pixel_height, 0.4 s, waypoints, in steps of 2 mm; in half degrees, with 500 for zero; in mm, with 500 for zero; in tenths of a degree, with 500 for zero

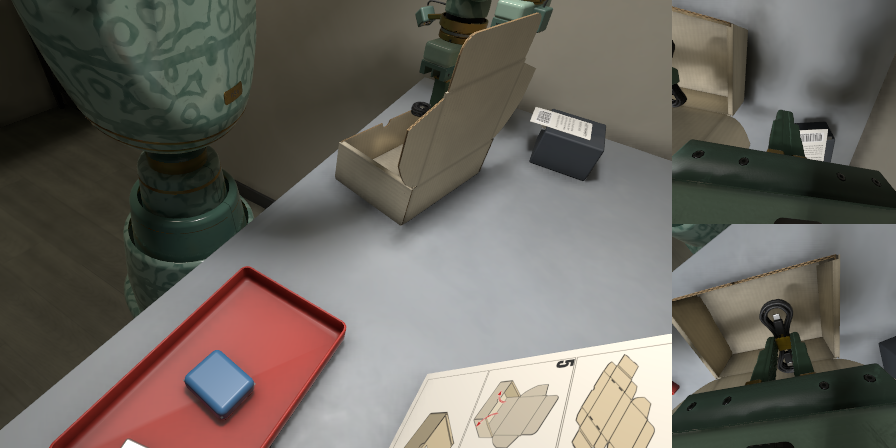R 214 323 634, 3 100 -5, 72 2 69, 19. L 347 283 751, 5 100 -5, 72 0 69, 0. Base. Camera 1263, 7 69 72, 99 -10 0

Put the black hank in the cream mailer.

R447113466500500498495 L502068490500500500501 B500500500
